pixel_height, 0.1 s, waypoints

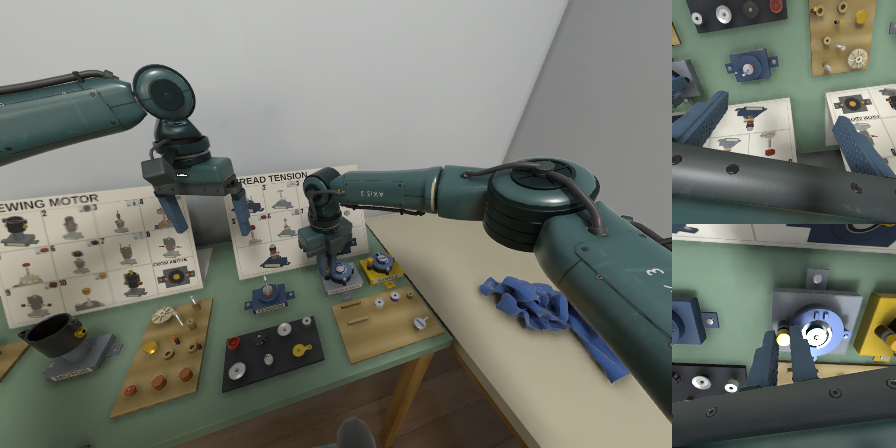R -22 380 391, 1 100 -1, 83 0 55, 14. L -223 225 337, 0 100 0, -100 0 7, 110. Base. Camera 438, 0 55 84, 100 0 0

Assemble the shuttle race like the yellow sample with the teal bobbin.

R326266059501541500487 L212226213 B500500500
